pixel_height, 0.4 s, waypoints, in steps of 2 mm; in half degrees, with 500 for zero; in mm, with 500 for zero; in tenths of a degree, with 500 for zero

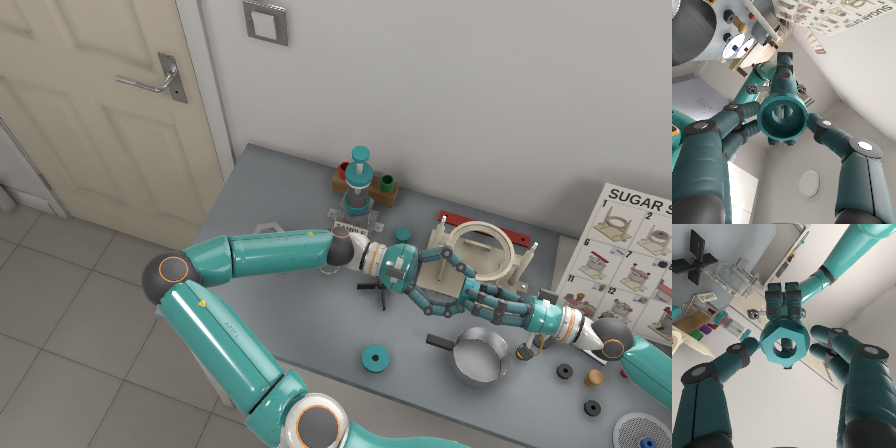R 253 914 414, -93 0 36, -26 -71 -66, 58, tips 0 -38 145, 12 37 146, -12 37 147. L 232 912 421, 93 0 -36, 25 -72 65, 47, tips 0 32 145, 12 -33 146, -12 -32 146. Base. Camera 1977, 1 86 52, 100 -1 0

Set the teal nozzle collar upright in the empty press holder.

R477293531500500500504t500498500i500502500m500502500 L460287533500500500485t500480494i500517496m500516496
